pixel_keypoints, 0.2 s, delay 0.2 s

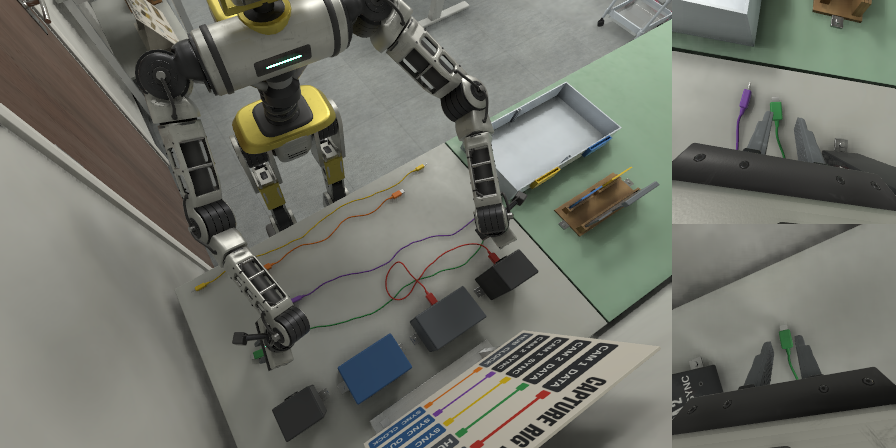R -182 314 830, -44 52 73, -36 -85 38, 31. L 449 18 941, 47 14 87, 44 81 -38, 31. Base. Camera 926, -3 -40 -91

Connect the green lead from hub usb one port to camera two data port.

R440670524427706520422672523 L658502517664515522650496519 B500500500
